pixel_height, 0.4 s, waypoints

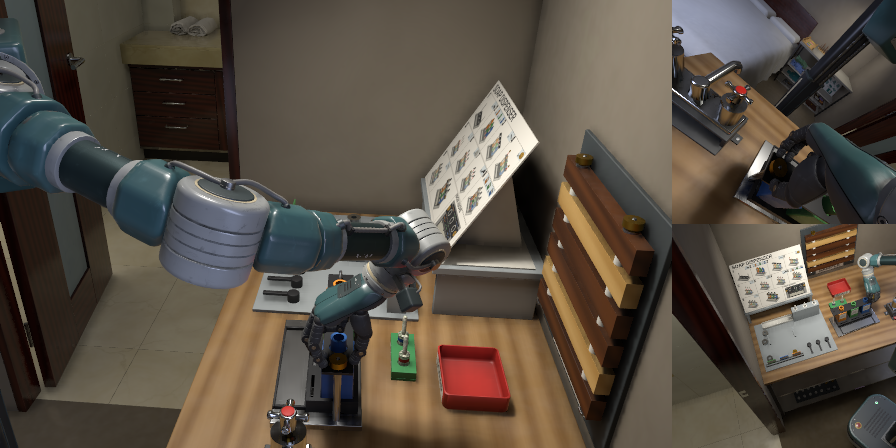R 18 610 715, 0 100 1, -100 0 1, 31, tips 15 24 125, 24 70 125, 6 70 126, -10 40 66, -21 39 60. Base. Camera 750, 1 47 88, 100 -2 0

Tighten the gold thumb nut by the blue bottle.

R337355141499454501476t500506500i500493500m500492500r500500500l501500499 B500500500
